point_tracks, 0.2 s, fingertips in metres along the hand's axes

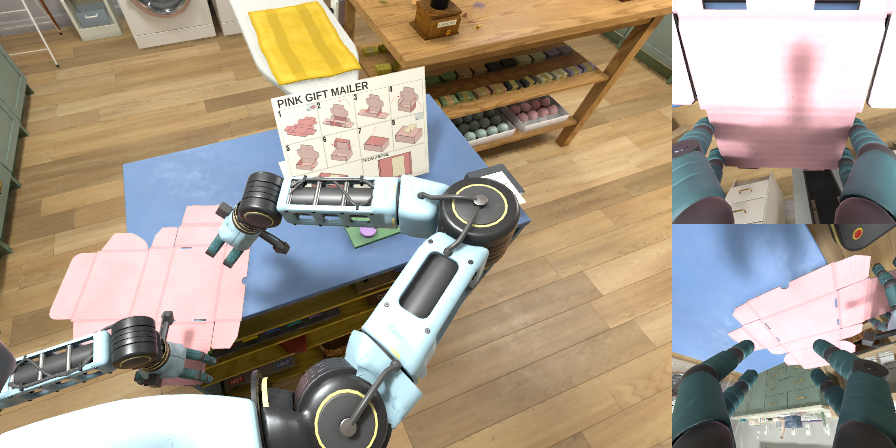R -215 35 737, -48 32 82, -38 76 -52, 60, tips 19 -38 131, 19 38 131, -19 38 131, -19 -38 131. L -342 318 784, -3 55 83, 100 -1 5, 112, tips 19 69 129, 19 -75 125, -19 -73 127, -19 66 130. Base. Camera 1627, 2 -56 -83
0: (245.5, 220.8, 0.639)
1: (239.5, 225.1, 0.758)
2: (218.5, 256.1, 0.716)
3 thumb: (0.019, -0.038, 0.131)
4 index: (0.019, 0.038, 0.131)
5 middle: (-0.019, 0.038, 0.131)
6 ring: (-0.019, -0.038, 0.131)
10: (156.4, 356.2, 0.685)
11: (208.1, 369.0, 0.787)
12: (146.1, 370.7, 0.781)
13 thumb: (0.019, 0.069, 0.129)
14 index: (0.019, -0.075, 0.125)
15 middle: (-0.019, -0.073, 0.127)
16 ring: (-0.019, 0.066, 0.130)
base: (0.000, 0.000, 0.000)

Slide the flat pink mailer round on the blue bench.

0: (245.2, 220.8, 0.639)
1: (239.2, 225.2, 0.758)
2: (218.3, 256.1, 0.716)
10: (156.8, 355.9, 0.685)
11: (209.0, 368.6, 0.788)
12: (147.1, 371.0, 0.782)
13 thumb: (0.019, 0.060, 0.132)
14 index: (0.019, -0.060, 0.131)
15 middle: (-0.019, -0.057, 0.133)
16 ring: (-0.019, 0.055, 0.133)
